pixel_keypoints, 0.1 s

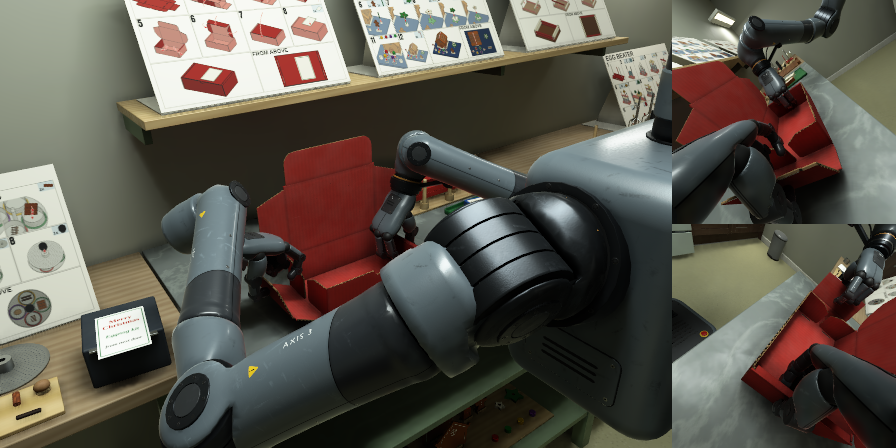R 139 65 1073, 28 79 55, -79 51 -33, 4, tips 16 34 123, 24 55 122, 6 56 121, -14 43 56. L -105 113 933, 16 82 54, -65 50 -57, 24, tips 18 -18 108, 26 -74 109, 6 -44 75, -13 -40 66. Base. Camera 555, -5 -90 -42

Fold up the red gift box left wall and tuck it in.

R553486509570550507564557509t505534483i499487495m500489495r500500501 L438483504445574505460557502t500499500i500500500m500500500r500500500 B500500500
